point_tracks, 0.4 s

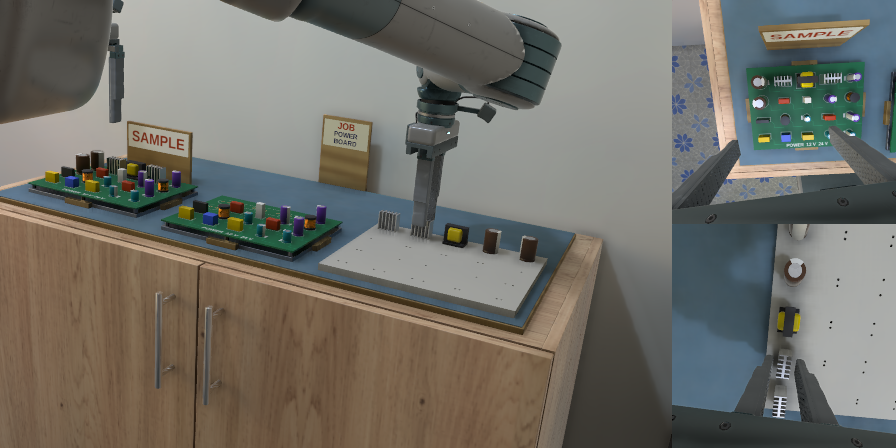R 154 -14 1330, -8 95 30, -46 24 -86, 31. L -475 -213 1429, -8 95 31, 94 17 -30, 128. Base. Camera 446, 8 -95 -31
0: (431.2, 148.2, 1.294)
1: (428.0, 212.0, 1.352)
2: (417.6, 218.7, 1.308)
10: (81.3, 44.9, 1.392)
11: (116.3, 115.3, 1.407)
12: (50.1, 105.0, 1.451)
base: (0.000, 0.000, 0.000)

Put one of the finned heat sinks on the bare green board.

0: (430.2, 155.2, 1.297)
1: (427.3, 218.5, 1.356)
2: (416.8, 225.5, 1.311)
10: (81.3, 44.9, 1.392)
11: (116.3, 115.2, 1.407)
12: (50.1, 104.9, 1.450)
